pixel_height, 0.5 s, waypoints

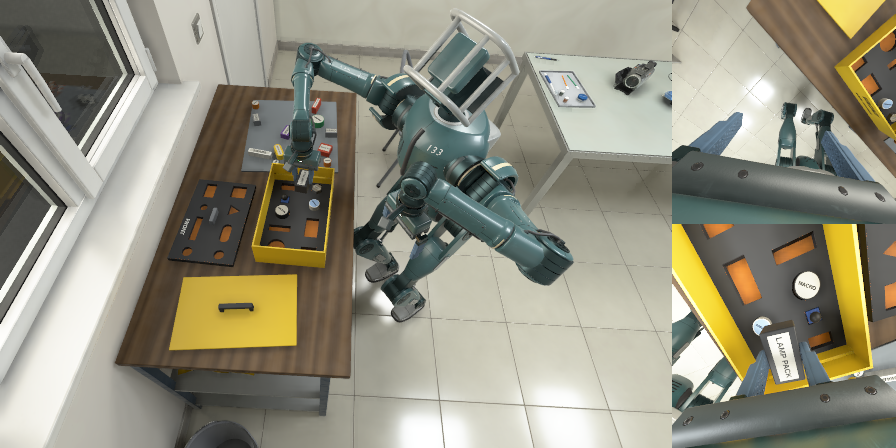R -71 965 863, 0 100 0, -98 0 21, 42. L 194 784 518, 0 100 0, -49 0 87, 110. Base. Camera 1107, 3 82 57, 100 -4 0

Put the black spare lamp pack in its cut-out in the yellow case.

R309208108499487500495 L399235322500500500500 B500500500
